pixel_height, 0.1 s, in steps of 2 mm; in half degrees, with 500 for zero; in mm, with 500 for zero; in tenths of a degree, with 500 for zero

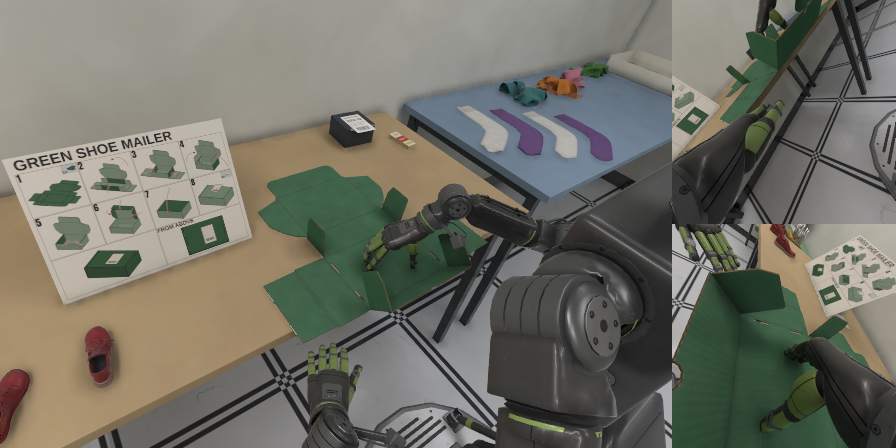R 224 720 679, -2 100 0, -99 -2 -13, 96, tips 15 -11 123, 21 104 125, 4 106 126, -13 107 122, -28 103 103. L 88 791 361, 1 98 19, -5 19 -98, 29, tips 55 -104 74, 26 -143 97, 4 -153 102, -18 -145 97, -40 -125 83. Base. Camera 1516, 8 66 75, 99 -12 0

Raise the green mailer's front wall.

R391267393499499495493t500498500i500502500m502492501r500500500l500501500 L323391363502496500500t500500500i500501501m500500500r499500499l500499499
